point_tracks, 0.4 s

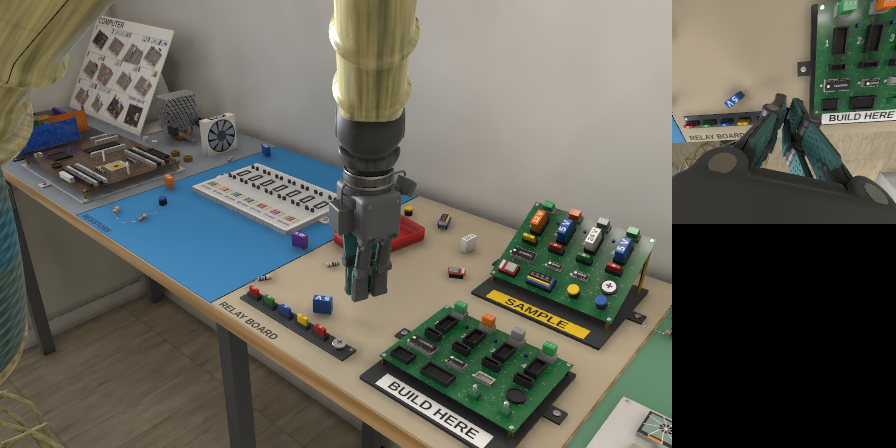R 41 81 837, 0 88 47, 44 42 -79, 7. Base. Camera 556, 0 -89 -46
0: (366.9, 203.8, 0.780)
1: (360.4, 277.0, 0.847)
2: (369.7, 286.8, 0.826)
base: (0.000, 0.000, 0.000)

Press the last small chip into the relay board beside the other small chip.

0: (422.4, 224.0, 0.740)
1: (416.9, 300.9, 0.803)
2: (417.4, 309.8, 0.786)
